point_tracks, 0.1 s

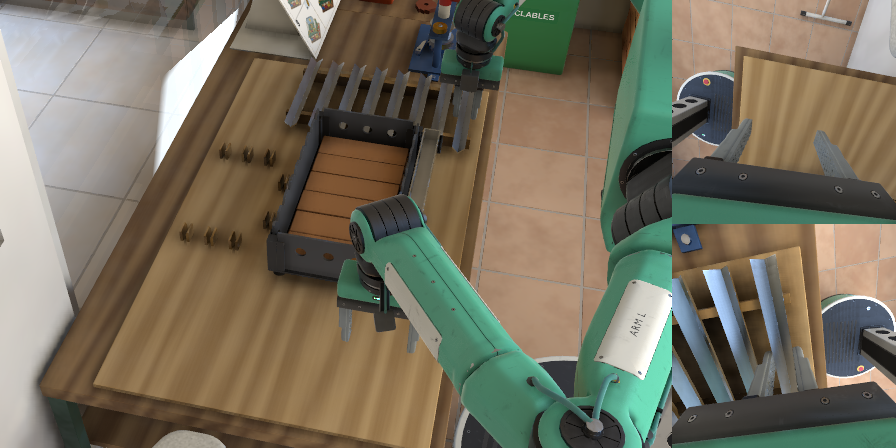R 252 -221 1760, -2 71 71, 98 17 -14, 23. L 59 153 1236, -1 71 70, -98 -16 14, 80. Base. Camera 1121, 2 -71 -71
0: (472.3, 58.0, 1.676)
1: (453.5, 107.9, 1.763)
2: (475.6, 111.2, 1.757)
10: (382.6, 276.7, 1.151)
11: (342.4, 329.0, 1.243)
12: (414.3, 342.0, 1.228)
base: (0.000, 0.000, 0.000)

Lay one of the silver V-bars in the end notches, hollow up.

0: (472.4, 52.4, 1.665)
1: (459.5, 103.9, 1.751)
2: (469.8, 105.4, 1.748)
10: (382.6, 276.7, 1.151)
11: (342.4, 329.1, 1.243)
12: (414.2, 342.1, 1.228)
